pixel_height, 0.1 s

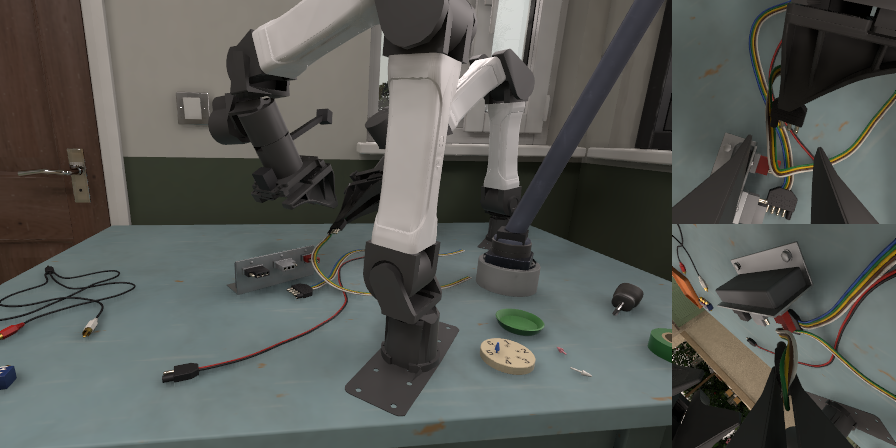R 15 161 663, -52 60 -60, 62 75 22, 8. L -19 117 628, 35 87 34, 72 -2 -69, 46. Camera 262, 1 25 97, 100 -2 0

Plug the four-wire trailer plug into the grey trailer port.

R343218100506491506492 L323198144498501495500
